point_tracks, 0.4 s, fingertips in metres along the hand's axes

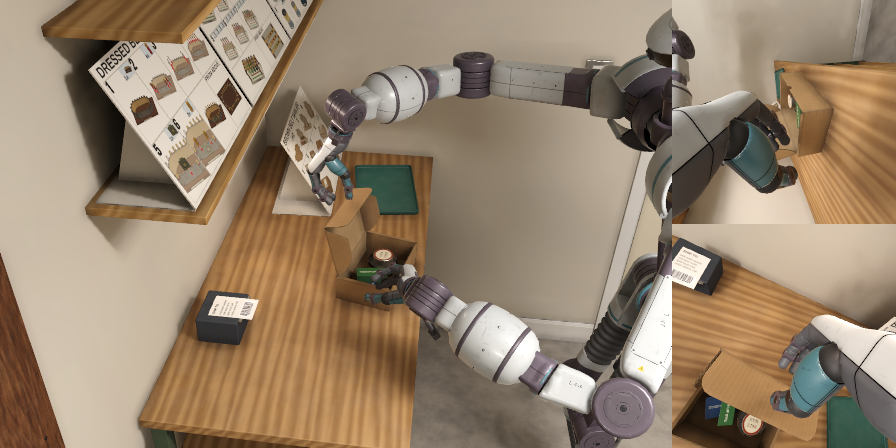R 6 -78 1970, 39 83 39, -84 15 53, 40, tips 21 28 153, 30 88 154, 6 88 154. L 100 165 1827, -75 21 63, -44 54 -71, 36, tips 22 -29 153, 30 -86 154, 6 -86 154. Base. Camera 2149, 0 -82 -57
0: (319.6, 156.1, 1.923)
1: (346.6, 192.6, 1.954)
2: (328.2, 196.2, 1.986)
3 thumb: (0.021, 0.028, 0.153)
4 index: (0.030, 0.088, 0.154)
5 middle: (0.006, 0.088, 0.154)
10: (413.8, 281.0, 1.752)
11: (370.1, 295.4, 1.807)
12: (379.2, 281.8, 1.847)
13 thumb: (0.022, -0.029, 0.153)
14 index: (0.030, -0.086, 0.154)
15 middle: (0.006, -0.086, 0.154)
base: (0.000, 0.000, 0.000)

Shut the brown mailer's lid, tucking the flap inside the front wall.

0: (323.0, 165.6, 1.935)
1: (352.1, 200.4, 1.961)
2: (334.4, 205.2, 1.994)
4 index: (0.030, 0.088, 0.155)
10: (413.4, 280.9, 1.752)
11: (369.8, 295.3, 1.807)
12: (378.9, 281.7, 1.847)
13 thumb: (0.021, -0.029, 0.153)
